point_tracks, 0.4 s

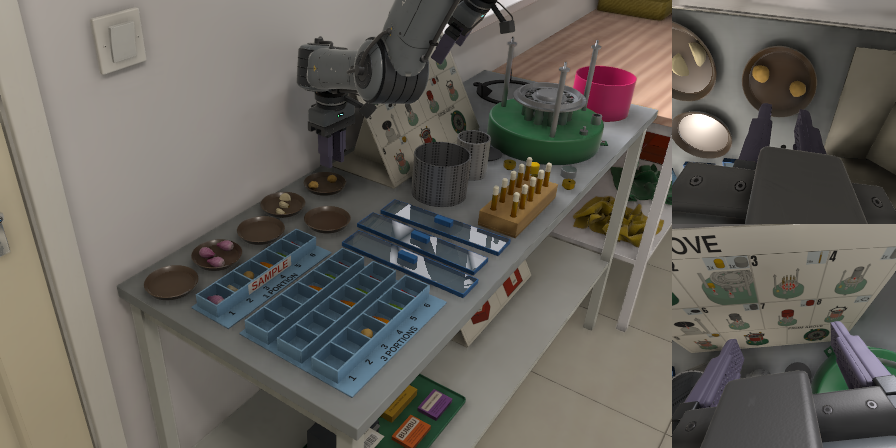R 253 -397 1529, -34 55 76, 53 -55 64, 94. L -8 -142 1469, 1 85 53, 68 -39 62, 27. Base. Camera 739, 0 -84 -53
0: (474.4, 3.6, 1.438)
1: (436.7, 56.3, 1.493)
2: (458.6, 36.6, 1.566)
10: (330.6, 104.8, 1.406)
11: (338.5, 153.6, 1.484)
12: (323.7, 160.8, 1.455)
base: (0.000, 0.000, 0.000)

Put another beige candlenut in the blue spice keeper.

0: (474.3, 3.5, 1.438)
1: (436.7, 56.3, 1.493)
2: (458.5, 36.7, 1.566)
10: (329.4, 101.0, 1.423)
11: (336.5, 149.1, 1.503)
12: (322.9, 156.5, 1.472)
